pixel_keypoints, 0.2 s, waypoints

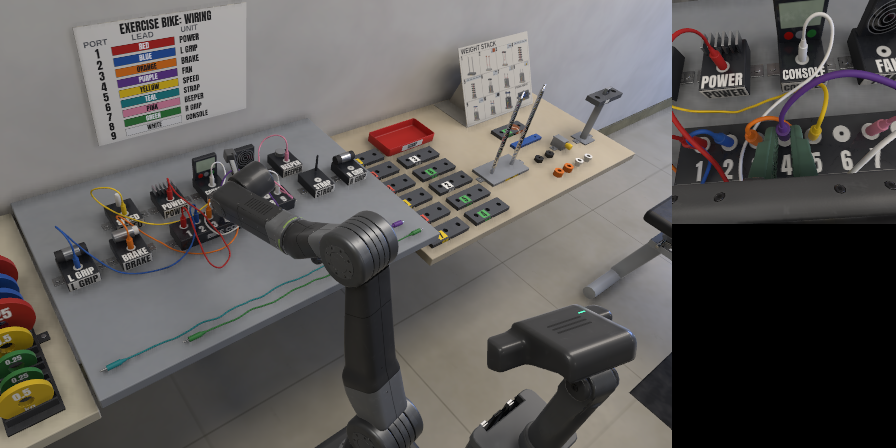R -285 -51 1338, -47 17 87, 80 -33 50, 12. Base. Camera 974, 12 -73 -68

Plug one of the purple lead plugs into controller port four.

R402454501383471503390467498 B500500500
